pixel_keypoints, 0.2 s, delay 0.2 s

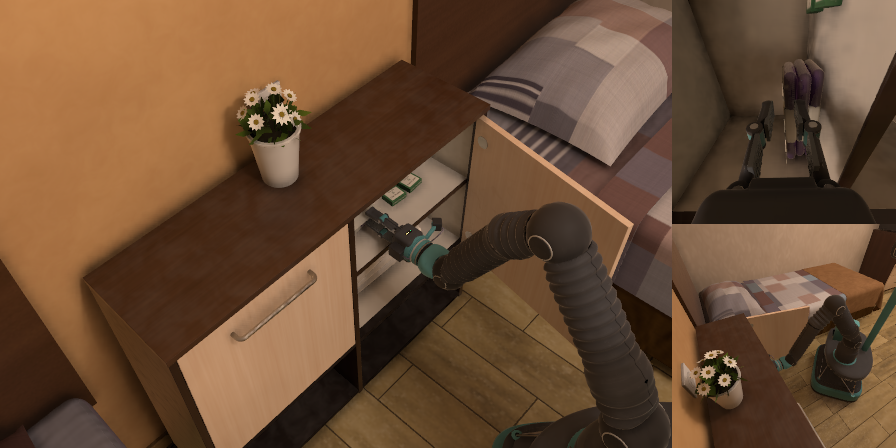R 88 -12 1622, -70 -51 50, 5 66 75, 25. Camera 1263, -5 -66 -75

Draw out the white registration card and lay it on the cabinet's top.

R572528502534484507534493496
